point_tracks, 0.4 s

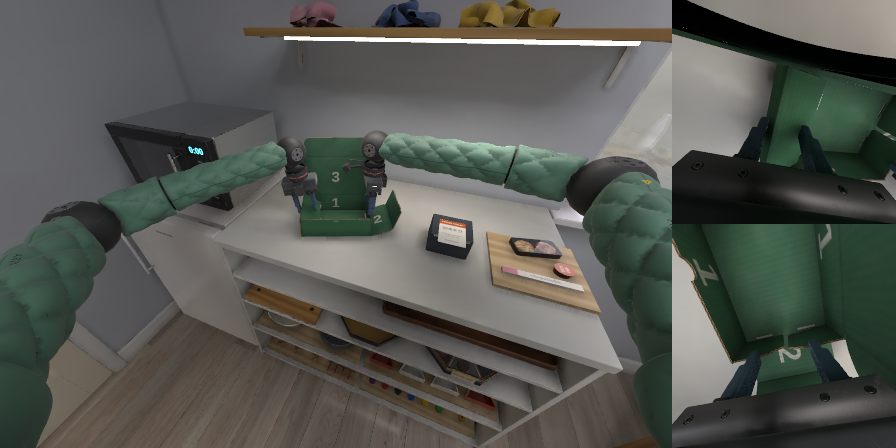R 117 -66 858, 0 78 62, 0 -62 78, 67. L -101 -55 866, 16 77 61, 99 -14 -9, 43. Base. Head 0 38. Camera 561, 0 -78 -62
0: (372.0, 172.4, 0.784)
1: (370.1, 211.3, 0.824)
2: (367.4, 197.2, 0.892)
10: (297.5, 176.7, 0.793)
11: (315.0, 205.9, 0.864)
12: (297.5, 208.4, 0.869)
base: (0.000, 0.000, 0.000)
head: (0.000, 0.662)

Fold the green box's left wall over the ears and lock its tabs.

0: (372.0, 175.2, 0.790)
1: (370.1, 213.6, 0.831)
2: (367.5, 199.4, 0.899)
10: (303.9, 184.1, 0.809)
11: (314.3, 210.5, 0.897)
12: (299.4, 210.6, 0.896)
base: (0.000, 0.000, 0.001)
head: (-0.001, 0.665)
